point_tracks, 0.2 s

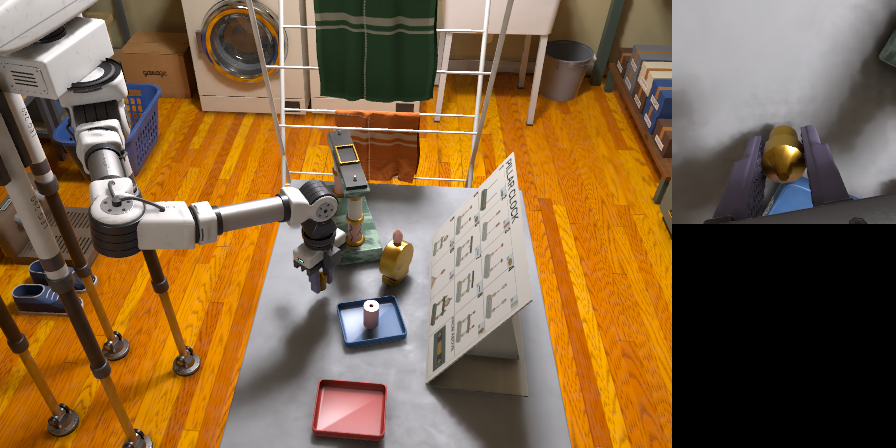R -31 126 1319, 2 76 65, 67 -49 56, 27. Camera 1005, -2 -75 -66
0: (318.4, 239.9, 1.241)
1: (313.1, 287.3, 1.306)
2: (328.0, 275.3, 1.332)

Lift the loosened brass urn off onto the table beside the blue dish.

0: (319.2, 248.5, 1.255)
1: (318.1, 291.4, 1.328)
2: (324.4, 286.3, 1.339)
